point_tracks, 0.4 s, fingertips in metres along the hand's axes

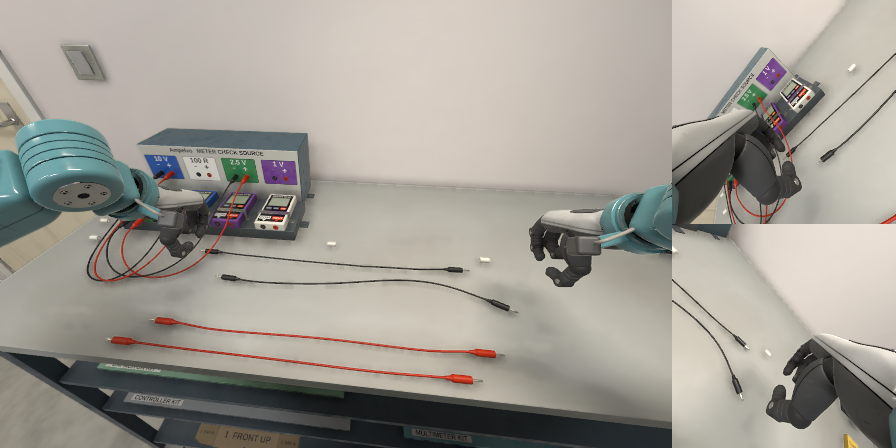R 331 71 410, 9 79 60, 11 -61 79, 10, tips 18 29 106, 18 65 107, 7 44 74. L -250 36 456, -9 78 61, -10 61 -79, 9, tips 18 -29 107, 18 -64 108, 7 -43 74. Base. Head 6 38. Camera 421, 0 -79 -61
0: (580.1, 204.8, 0.338)
1: (548.7, 275.2, 0.398)
2: (538.8, 261.2, 0.422)
3 thumb: (0.018, 0.029, 0.106)
4 index: (0.018, 0.065, 0.107)
5 middle: (0.007, 0.044, 0.074)
10: (173.4, 183.5, 0.383)
11: (188.9, 248.8, 0.445)
12: (197.8, 237.7, 0.468)
13 thumb: (0.018, -0.029, 0.107)
14 index: (0.018, -0.064, 0.108)
15 middle: (0.007, -0.043, 0.074)
base: (0.000, 0.000, 0.000)
head: (0.100, 0.659)

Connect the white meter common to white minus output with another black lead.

0: (575.3, 211.3, 0.344)
1: (544.7, 279.8, 0.404)
2: (536.1, 265.8, 0.428)
10: (178.1, 188.7, 0.390)
11: (192.6, 252.1, 0.453)
12: (201.3, 241.0, 0.476)
14 index: (0.017, -0.064, 0.108)
15 middle: (0.007, -0.043, 0.075)
